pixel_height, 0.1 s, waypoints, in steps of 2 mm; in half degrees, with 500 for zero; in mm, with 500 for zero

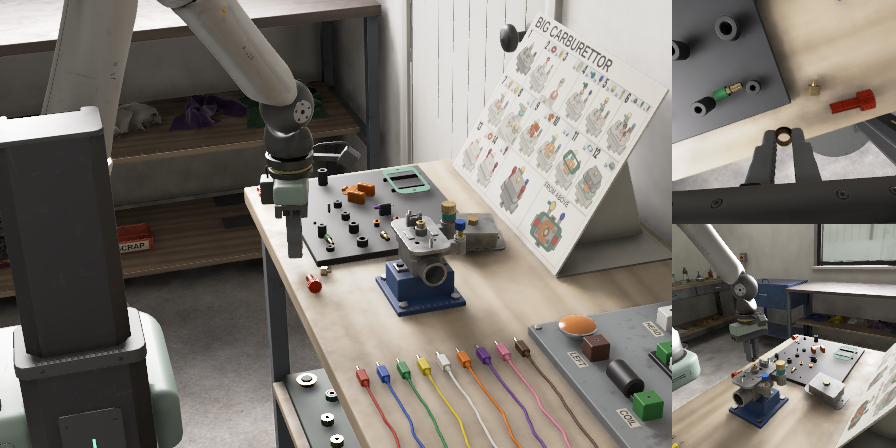R -87 767 1491, 0 100 0, 1 0 -100, 15. Camera 1649, -2 44 90, 100 3 0

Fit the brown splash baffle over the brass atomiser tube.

R320229459500501500497
